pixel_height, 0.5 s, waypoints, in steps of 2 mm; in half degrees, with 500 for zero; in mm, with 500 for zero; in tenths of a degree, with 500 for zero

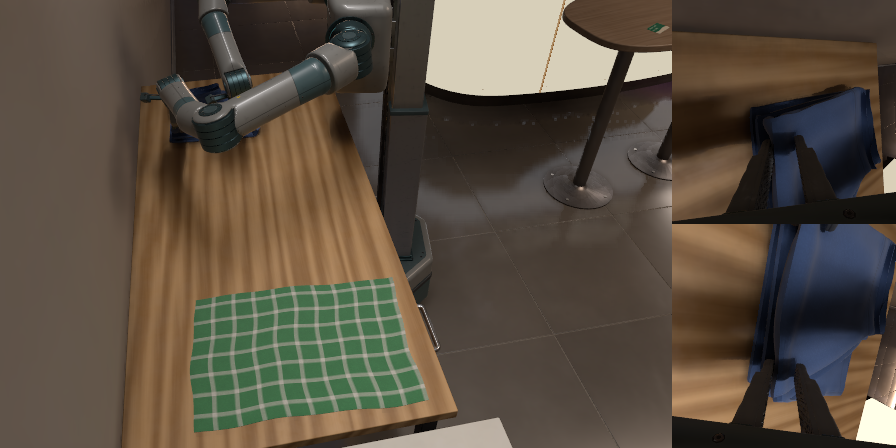R -307 1105 1677, -12 83 55, -17 -57 81, 28. L -488 1105 1648, -12 82 56, -17 -57 81, 29. Base. Camera 1972, 0 68 73, 100 0 0

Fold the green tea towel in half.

R239119442490500498510 L182124442489500498507 B500500500
